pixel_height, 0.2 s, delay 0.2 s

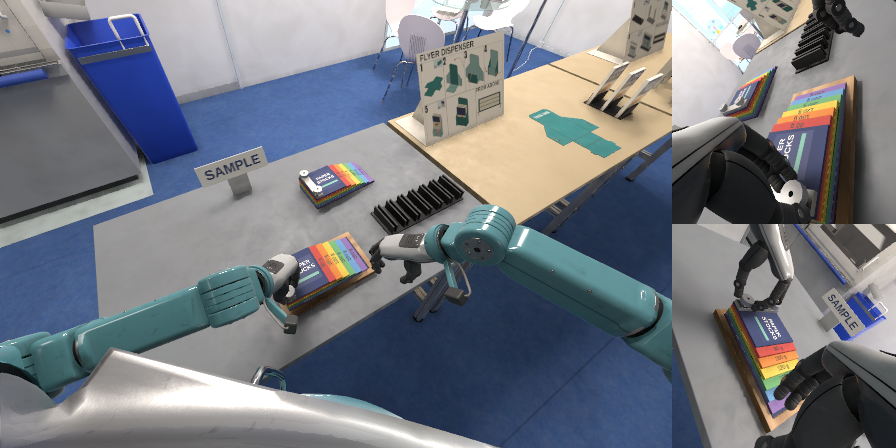R 116 520 271, 0 100 0, -86 0 52, 39, tips 15 20 124, 21 74 126, 4 74 125. L -101 556 249, 1 100 -1, -28 0 -96, 23, tips 15 -27 125, 21 -65 126, 4 -65 126. Base. Camera 637, 0 79 61, 100 0 0

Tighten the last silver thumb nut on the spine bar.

R391272118500500500501t500500500m500501500 L288289081501485501481t502483494i499510497m500504497 B500500500
